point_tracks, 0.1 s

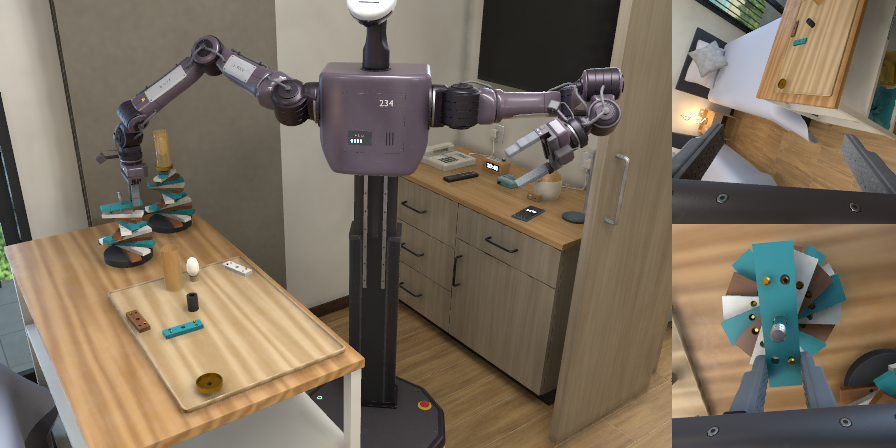R -621 -72 2025, -3 92 38, -47 -35 81, 29. L 396 -125 1437, -86 50 12, 39 49 78, 110. Base. Camera 951, 0 -91 -41
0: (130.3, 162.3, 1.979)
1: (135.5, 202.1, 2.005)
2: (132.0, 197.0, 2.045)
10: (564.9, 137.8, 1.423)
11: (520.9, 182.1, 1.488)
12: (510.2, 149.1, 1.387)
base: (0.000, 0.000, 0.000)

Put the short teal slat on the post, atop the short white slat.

0: (131.0, 166.2, 1.984)
1: (134.9, 204.3, 2.022)
2: (133.5, 202.2, 2.038)
10: (565.0, 137.8, 1.423)
11: (521.0, 182.0, 1.488)
12: (510.3, 149.1, 1.387)
